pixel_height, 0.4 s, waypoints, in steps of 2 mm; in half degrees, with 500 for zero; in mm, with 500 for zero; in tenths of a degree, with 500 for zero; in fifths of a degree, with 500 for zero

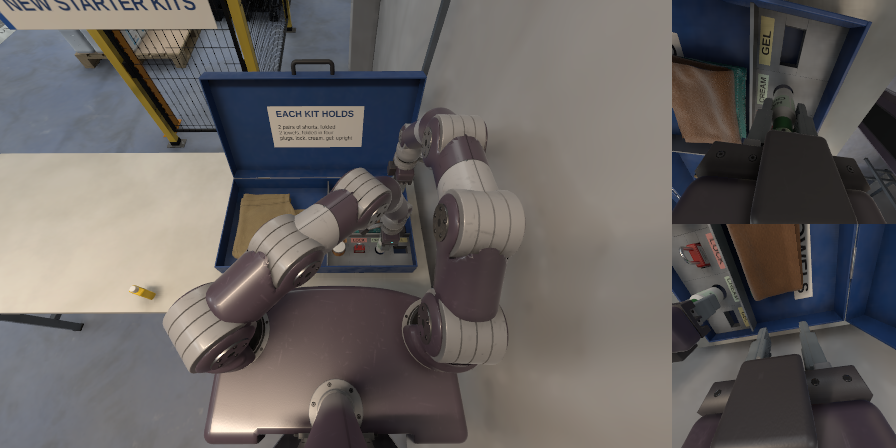R 206 747 536, 0 100 -1, 0 1 100, 42. L 167 849 377, 0 100 1, 0 1 -100, 33. Base. Head 0 62. Camera 1753, 0 88 47, 100 0 0

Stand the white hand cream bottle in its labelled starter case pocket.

R396186503 L383241451500500500495 B500500500
